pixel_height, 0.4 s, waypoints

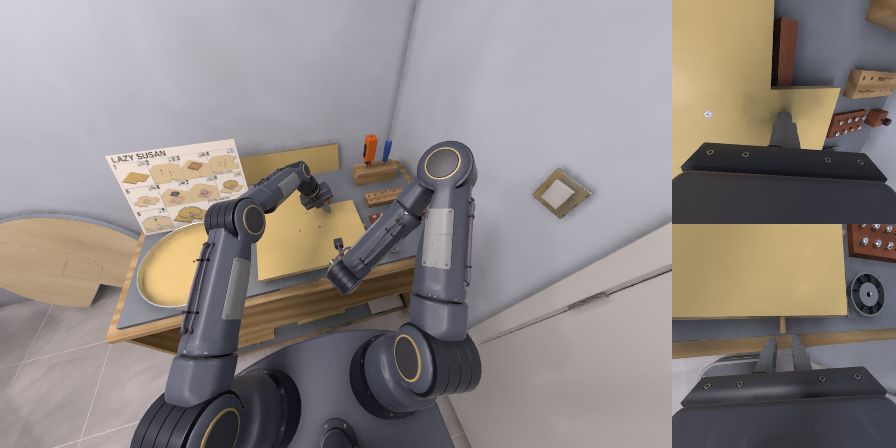R 50 689 340, 13 87 48, 92 -28 26, 20. L -32 667 596, 42 90 11, 87 -44 23, 0. Base. Head -14 52. Camera 740, 0 79 62, 100 0 0

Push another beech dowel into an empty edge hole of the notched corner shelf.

R350270051448509516500 L327211057499500501500 B500500500
